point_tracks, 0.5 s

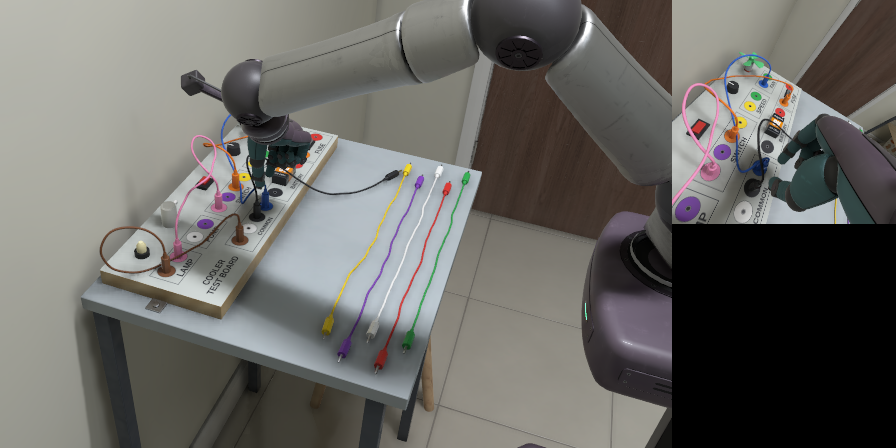R -108 -75 1085, -18 74 64, 39 -55 74, 8, tips 15 31 124, 15 64 126, 7 43 74, -10 40 66, -21 40 59. Base. Camera 1534, 7 -79 -61
0: (274.0, 107.8, 1.008)
1: (260.3, 178.6, 1.075)
2: (268.7, 169.5, 1.096)
3: (0.015, 0.031, 0.124)
4: (0.015, 0.064, 0.126)
5: (0.007, 0.043, 0.074)
6: (-0.010, 0.040, 0.066)
7: (-0.021, 0.040, 0.059)
base: (0.000, 0.000, 0.000)

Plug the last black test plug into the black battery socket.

0: (306.5, 67.7, 1.047)
1: (325.7, 139.6, 1.110)
2: (325.1, 130.5, 1.132)
3: (0.015, 0.030, 0.125)
5: (0.006, 0.044, 0.074)
